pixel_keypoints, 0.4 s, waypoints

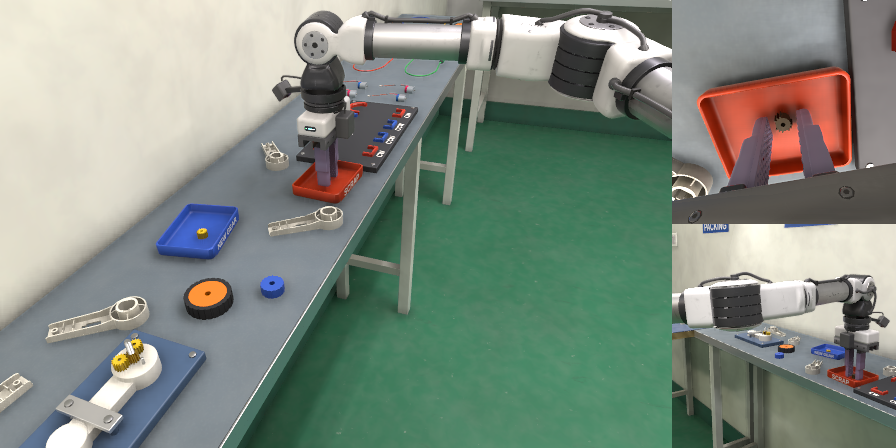R -14 -85 844, 4 82 57, 37 -54 76, 23. Camera 424, -3 -82 -56

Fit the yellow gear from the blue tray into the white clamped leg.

R486309487485421488495404488
